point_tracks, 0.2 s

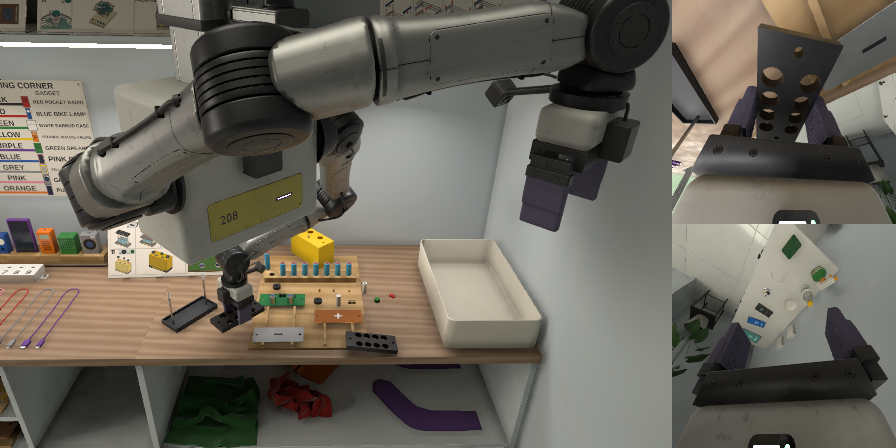R 242 -27 531, -2 88 47, 69 -33 64, 94. L -273 244 1375, -2 88 47, 70 34 -62, 59. Base. Camera 944, 2 -88 -47
0: (590.0, 84.3, 0.474)
1: (538.0, 215.0, 0.494)
2: (580.8, 183.3, 0.567)
10: (233.1, 275.0, 1.319)
11: (245.0, 317.7, 1.351)
12: (228.4, 304.8, 1.400)
base: (0.000, 0.000, 0.000)

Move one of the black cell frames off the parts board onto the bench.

0: (589.9, 84.2, 0.474)
1: (537.9, 214.8, 0.494)
2: (580.7, 183.2, 0.567)
10: (219.7, 286.1, 1.335)
11: (232.0, 326.5, 1.372)
12: (215.6, 316.4, 1.410)
